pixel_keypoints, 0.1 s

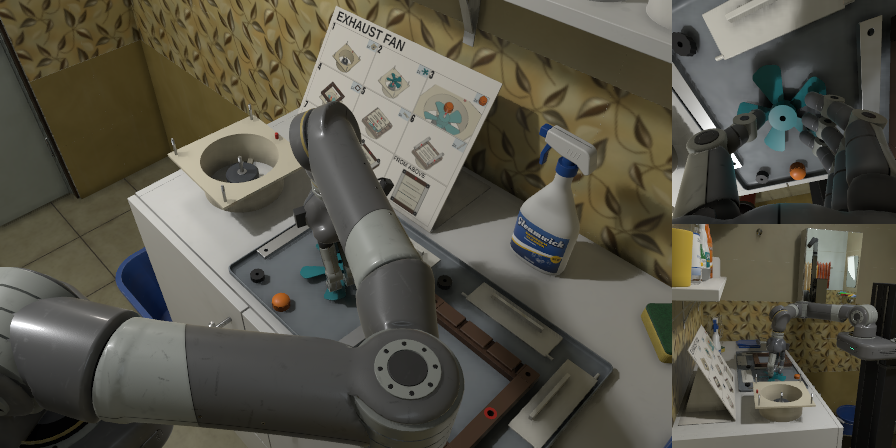R 7 61 1022, 8 65 75, 35 69 -63, 49, tips 0 -37 176, 30 35 178, 0 35 178, -30 35 178. Camera 809, -2 -70 -71

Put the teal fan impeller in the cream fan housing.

R498485504496530505511576502t500500500i500500500m500500500r500500500
